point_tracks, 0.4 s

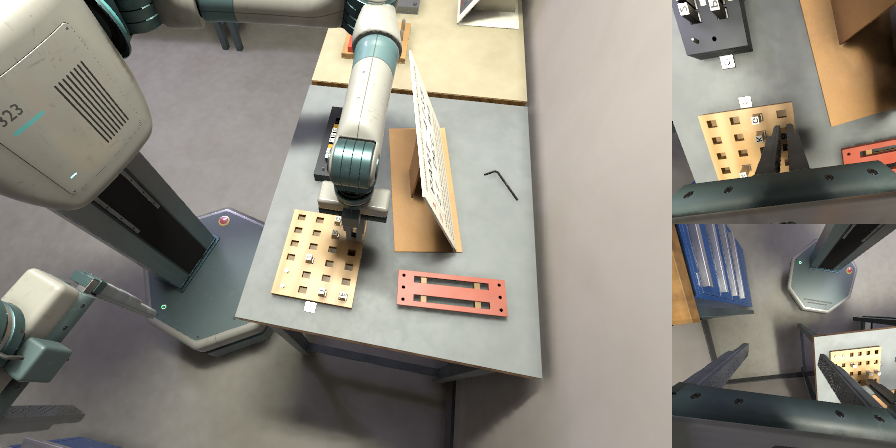R -294 175 452, 5 45 89, 44 -81 38, 128. L 42 22 777, 5 45 89, 98 15 -14, 11. Base. Camera 1540, -5 -45 -89
0: (31.3, 345.3, 0.345)
1: (65.8, 416.2, 0.424)
2: (145.2, 306.5, 0.480)
10: (353.3, 206.3, 0.670)
11: (360.5, 234.0, 0.775)
12: (346.8, 231.8, 0.779)
base: (0.000, 0.000, 0.000)

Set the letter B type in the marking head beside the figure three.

0: (31.3, 345.4, 0.345)
1: (65.9, 416.3, 0.424)
2: (145.2, 306.5, 0.480)
10: (351.4, 185.1, 0.635)
11: (358.3, 217.0, 0.740)
12: (345.8, 215.1, 0.744)
